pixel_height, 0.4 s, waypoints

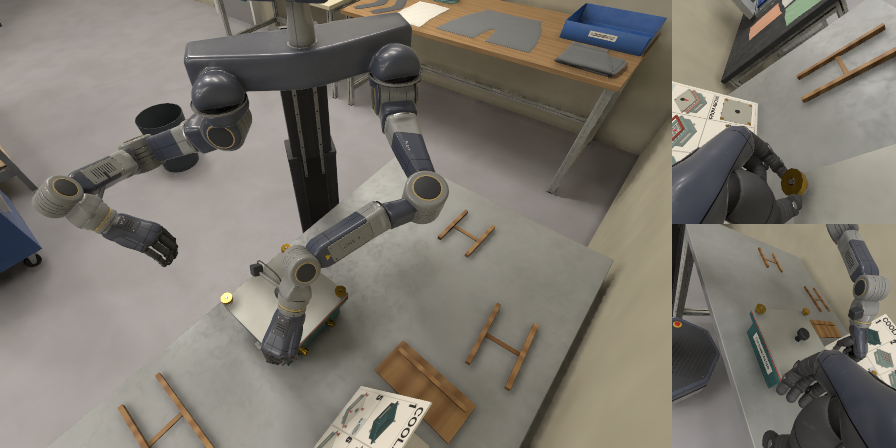R -467 674 501, -1 100 0, 100 1 -5, 40, tips 15 19 124, 21 74 126, 4 74 125, -13 75 122, -28 76 109. L -163 792 294, 2 100 -1, 44 0 90, 8, tips 17 -32 124, 15 -65 125, 6 -44 62, -10 -43 56, -22 -42 51. Base. Camera 916, -4 76 65, 100 5 0

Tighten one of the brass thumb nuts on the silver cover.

R159251242500499500501t500500500i500499500m500500500r500500500l500500500 L277347124501508502492t502460479i508541477m500500500r500500500l501500501 B500500500
